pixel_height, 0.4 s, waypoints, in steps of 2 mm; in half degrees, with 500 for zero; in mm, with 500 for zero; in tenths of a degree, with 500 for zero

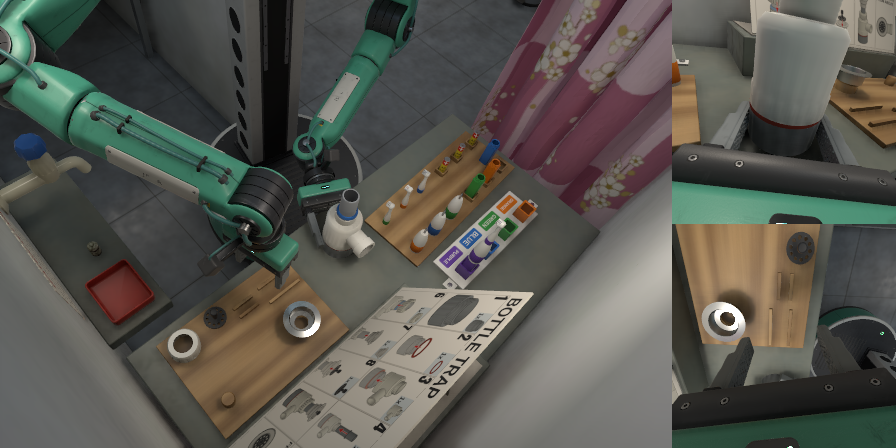R -40 761 345, -1 100 0, -83 -1 55, 72. L 107 875 475, 31 9 -95, -95 -1 -31, 71. Base. Camera 1696, 10 86 50, 99 -11 0

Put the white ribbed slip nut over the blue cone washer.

R185332436500500500500 L338236410500500500493 B500500500
